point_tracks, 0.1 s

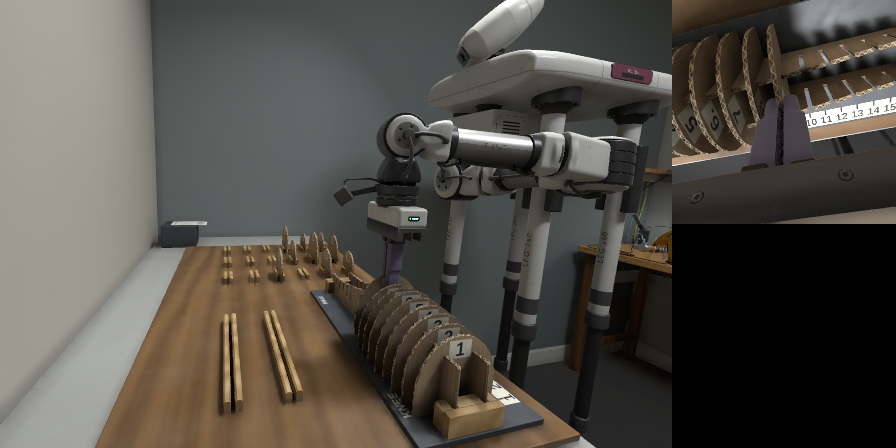R 87 89 547, -5 99 15, -31 -16 94, 3. Base. Camera 286, 5 -99 -16
0: (394.8, 204.1, 0.529)
1: (392.4, 280.2, 0.537)
2: (385.9, 275.9, 0.558)
base: (0.000, 0.000, 0.000)

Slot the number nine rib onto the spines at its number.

0: (394.2, 213.1, 0.532)
1: (391.3, 288.4, 0.541)
2: (385.7, 284.3, 0.559)
base: (0.000, 0.000, -0.001)
